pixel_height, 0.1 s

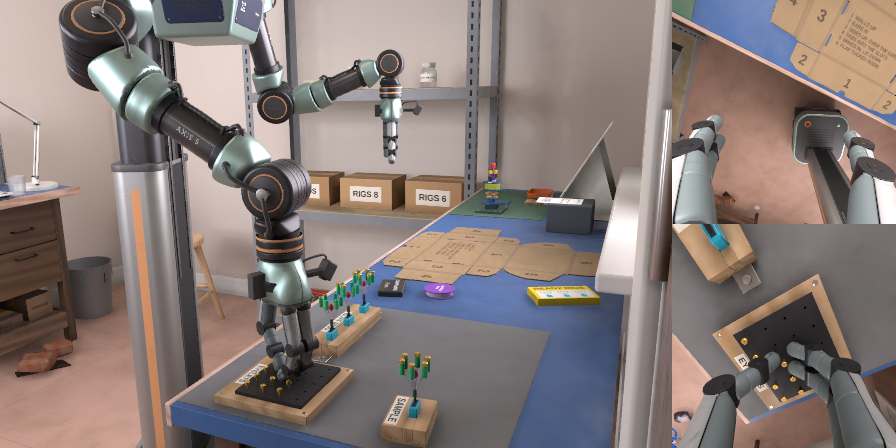R -77 355 740, 0 100 0, 62 0 -78, 7, tips 0 -13 145, 12 11 147, -12 12 147. L 141 180 1608, 0 100 0, -6 0 -100, 126, tips 0 75 145, 12 -74 147, -12 -74 147. Base. Camera 389, -1 22 98, 100 3 0

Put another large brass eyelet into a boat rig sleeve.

R284363033500500500493t500504500i500495500m500495500 L390154209 B500500500
